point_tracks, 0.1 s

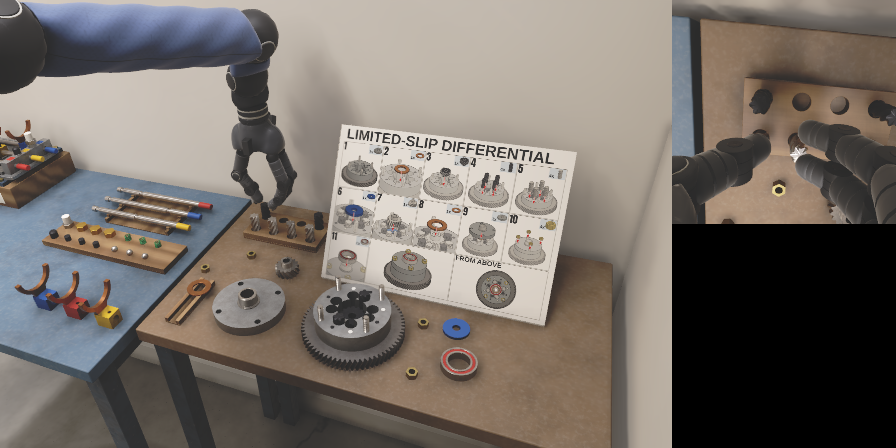R -149 -60 1207, 7 83 56, 93 14 -32, 20, tips 0 -22 176, 15 20 178, -15 21 178. Base. Camera 1524, -6 -82 -57
0: (257.4, 144.3, 1.140)
1: (257.1, 193.7, 1.214)
2: (273.9, 196.1, 1.201)
3: (0.000, -0.022, 0.176)
4: (0.015, 0.020, 0.178)
5: (-0.015, 0.021, 0.178)
base: (0.000, 0.000, 0.000)

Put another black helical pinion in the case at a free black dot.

0: (254.2, 139.9, 1.166)
1: (252.7, 188.8, 1.238)
2: (270.4, 189.5, 1.232)
4: (0.015, 0.021, 0.178)
5: (-0.015, 0.020, 0.178)
